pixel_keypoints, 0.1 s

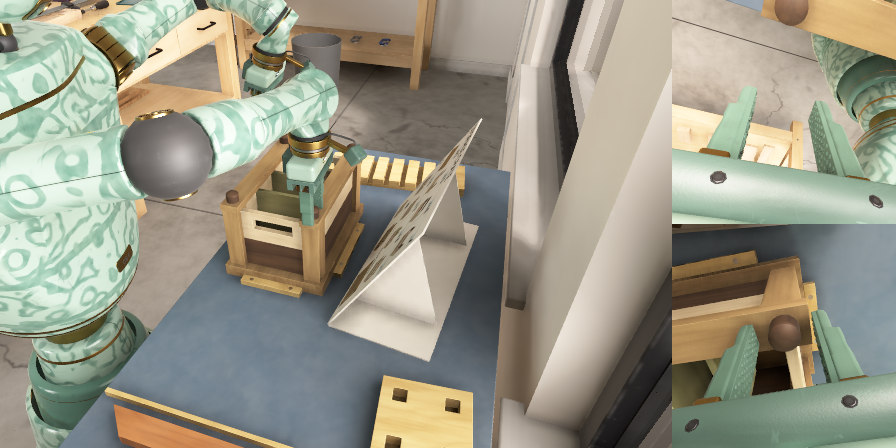R -42 -25 862, 1 80 60, -27 58 -77, 44. L -171 -239 1064, -26 73 63, -25 58 -78, 44. Base. Camera 682, 0 -80 -60

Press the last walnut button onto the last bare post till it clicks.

R473388499481462499470492499 L431261500416346500427328500 B500500500
